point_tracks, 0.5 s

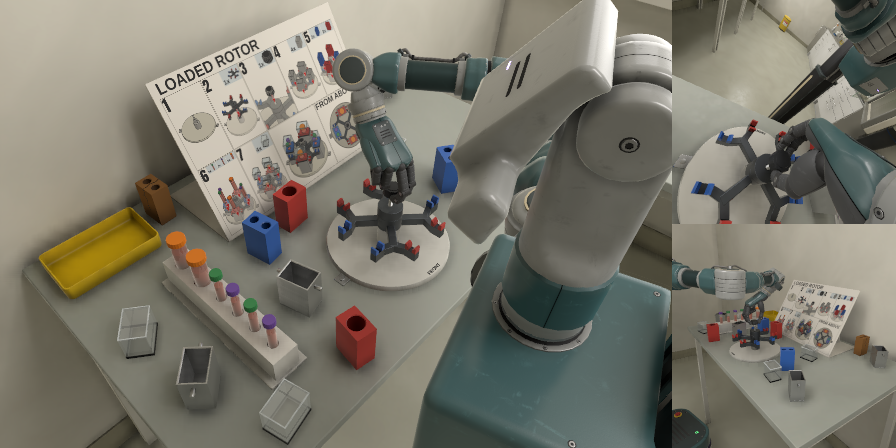R 102 -66 985, 2 71 71, 51 60 -61, 26, tips 15 27 124, 24 68 125, 6 67 125, -10 43 56, -22 41 51. Base. Camera 1583, -1 -71 -71
0: (394.6, 133.5, 0.901)
1: (383.4, 180.3, 1.000)
2: (397.8, 194.3, 0.971)
3: (0.015, 0.027, 0.124)
4: (0.024, 0.068, 0.125)
5: (0.006, 0.067, 0.125)
6: (-0.010, 0.043, 0.056)
7: (-0.022, 0.041, 0.051)
base: (0.000, 0.000, 0.000)

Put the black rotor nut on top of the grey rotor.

0: (393.6, 138.7, 0.911)
1: (384.7, 186.7, 1.006)
2: (394.5, 196.3, 0.986)
3: (0.016, 0.047, 0.118)
4: (0.023, 0.058, 0.122)
5: (0.006, 0.057, 0.121)
7: (-0.021, 0.041, 0.052)
